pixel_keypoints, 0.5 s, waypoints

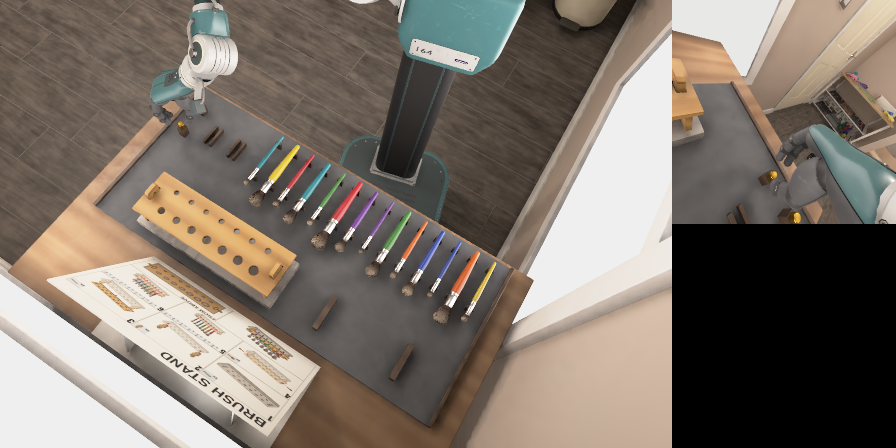R -348 -234 1158, -6 39 92, -100 -7 -4, 26, tips 15 26 125, 23 67 126, 6 67 125, -10 40 66, -22 39 59. Base. Camera 1083, 6 -38 -92

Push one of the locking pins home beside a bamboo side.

R332302525t500500500i500500500m500500500r500500500l500500500
